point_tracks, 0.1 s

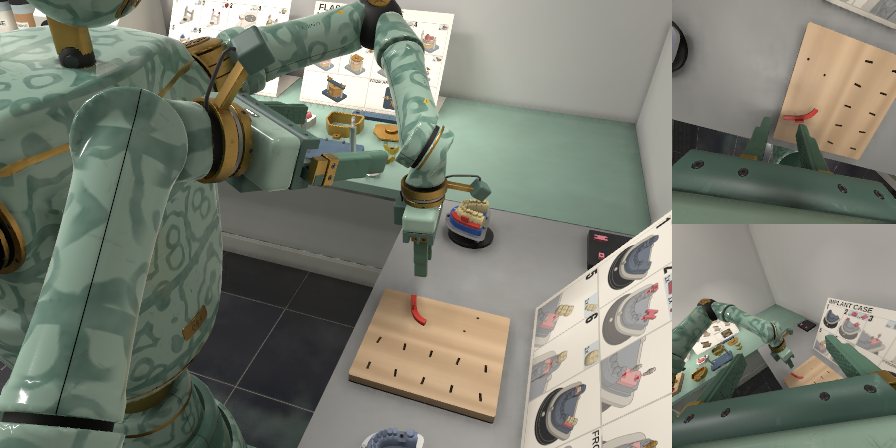R -3 -88 551, 70 -13 70, 66 49 -57, 110. L 144 61 909, 8 83 55, -29 55 -79, 36. Base. Camera 1533, 0 -82 -58
0: (231.7, 138.9, 0.467)
1: (291.8, 111.5, 0.588)
2: (377.2, 163.1, 0.514)
10: (422.9, 197.9, 0.843)
11: (419.4, 270.2, 0.887)
12: (424.8, 249.9, 0.931)
base: (0.000, 0.000, 0.000)

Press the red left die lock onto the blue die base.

0: (231.8, 139.1, 0.467)
1: (291.8, 111.6, 0.588)
2: (377.2, 163.2, 0.514)
10: (419.5, 216.1, 0.832)
11: (415.1, 288.0, 0.878)
12: (412.9, 265.9, 0.924)
